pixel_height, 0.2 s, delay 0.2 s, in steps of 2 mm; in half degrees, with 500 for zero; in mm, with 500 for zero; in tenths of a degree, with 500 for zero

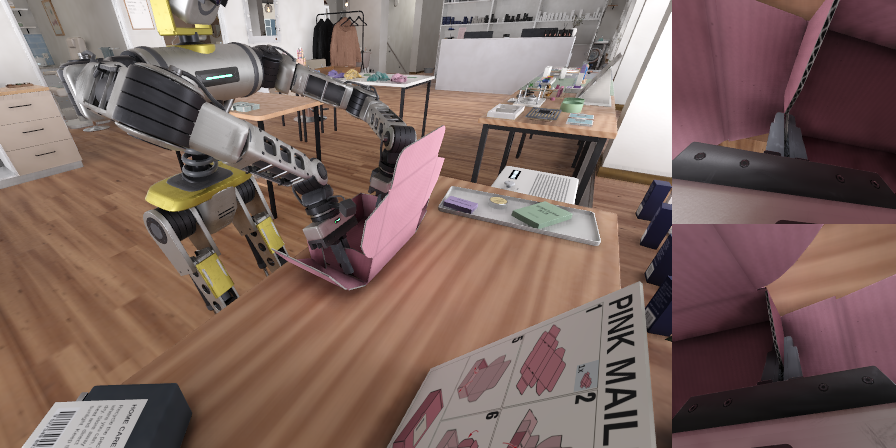R 17 424 515, 37 89 -27, -59 0 -81, 3. L 109 415 738, -16 98 12, -59 0 -80, 3. Base. Camera 1231, -1 52 85, 100 3 0

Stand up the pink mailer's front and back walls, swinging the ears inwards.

R349267401500499501502 L381216400505500507503 B500500500
